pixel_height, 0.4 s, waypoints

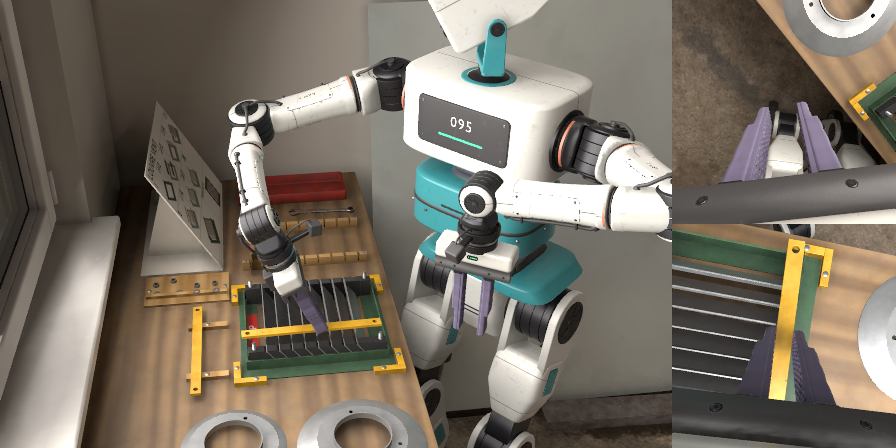R -41 1037 1333, 40 91 6, 16 0 -99, 19. L 226 917 1173, 0 100 1, -90 0 43, 31. Base. Camera 1135, 0 52 85, 100 1 0

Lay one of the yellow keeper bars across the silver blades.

R321325088501504499481 L470322218500500500500 B500500500
